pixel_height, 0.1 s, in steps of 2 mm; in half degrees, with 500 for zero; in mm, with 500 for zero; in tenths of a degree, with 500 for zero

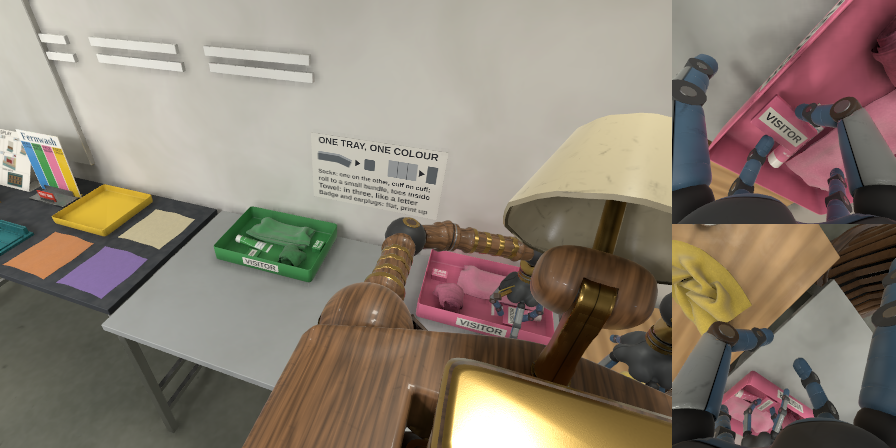R 678 876 510, 0 100 0, -94 0 34, 46, tips 0 -33 179, 146 0 158, 0 33 179, -146 0 157. L 588 1032 877, 1 100 3, -94 0 35, 49, tips 0 34 179, 115 0 177, 0 -35 178, -128 0 172. Base. Camera 1908, 0 60 80, 100 1 0

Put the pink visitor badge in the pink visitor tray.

R623390516500500500501t500500500i500500500m500500500r500500500 L511316433500500500485t500491496i500500500m500512495r498500499 B500500500
